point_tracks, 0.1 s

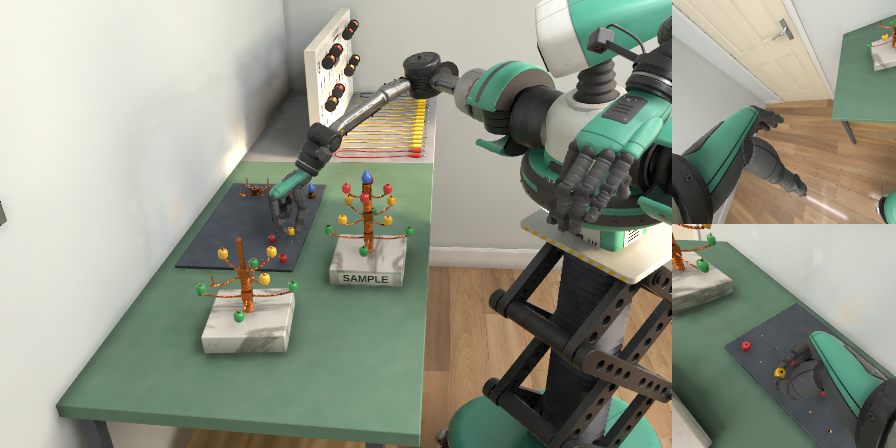R -106 10 1415, 10 97 23, -98 14 -15, 4, tips 15 32 124, 16 59 125, 7 44 71, -10 40 62, -21 39 56. L 311 -25 750, 6 88 47, 86 -29 43, 96, tips 15 12 123, 21 -106 124, 4 -106 125, -13 -107 122, -28 -104 102. Base. Camera 1537, -6 -88 -47
0: (282.5, 176.0, 1.387)
1: (294.2, 226.8, 1.416)
2: (283.7, 228.3, 1.413)
3: (0.015, 0.032, 0.124)
4: (0.016, 0.059, 0.125)
5: (0.007, 0.044, 0.071)
6: (-0.010, 0.040, 0.062)
7: (-0.021, 0.039, 0.056)
10: (605.3, 106.8, 0.694)
11: (622.0, 189.8, 0.775)
12: (557.1, 215.7, 0.726)
13: (0.015, 0.012, 0.123)
14: (0.021, -0.106, 0.124)
15: (0.004, -0.106, 0.125)
16: (-0.013, -0.107, 0.122)
17: (-0.028, -0.104, 0.102)
base: (0.000, 0.000, 0.000)

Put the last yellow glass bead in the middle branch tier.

0: (276.6, 166.8, 1.350)
1: (287.8, 219.3, 1.379)
2: (278.9, 220.5, 1.376)
3: (0.016, 0.044, 0.121)
4: (0.018, 0.046, 0.121)
5: (0.007, 0.044, 0.068)
6: (-0.010, 0.040, 0.060)
7: (-0.021, 0.040, 0.055)
10: (605.2, 106.9, 0.694)
11: (621.9, 189.9, 0.775)
12: (557.0, 215.8, 0.726)
